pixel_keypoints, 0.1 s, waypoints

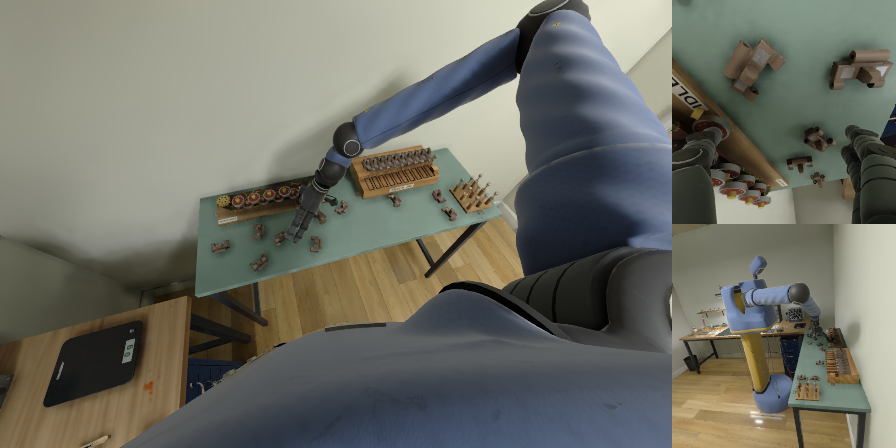R -141 -25 829, -50 51 70, -9 78 -62, 152, tips 0 -93 176, 15 90 178, -15 89 178. Base. Head -16 57. Camera 1532, 0 -54 -84

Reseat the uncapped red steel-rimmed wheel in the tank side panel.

R475462499465468495457518502t500503501i500500499m500501499 B500500500 E502497
